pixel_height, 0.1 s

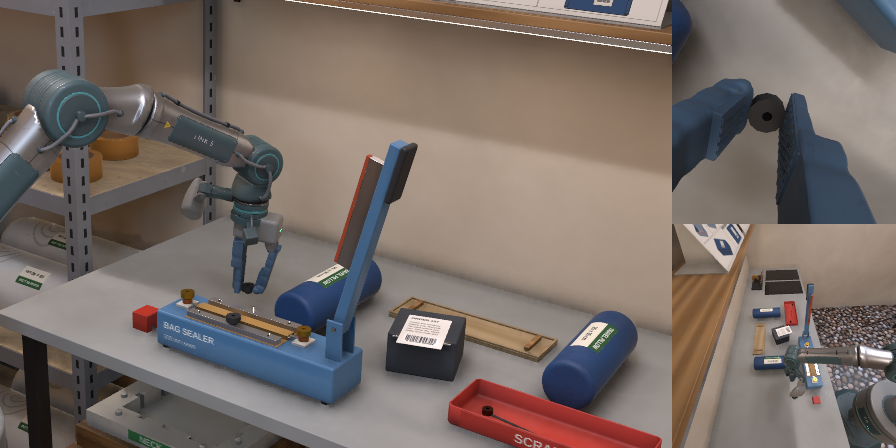R -142 784 1793, -9 100 3, -98 -10 18, 23. Base. Camera 854, 1 34 94, 100 -4 0

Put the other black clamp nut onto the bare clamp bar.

R243273109498455499477 B500500500
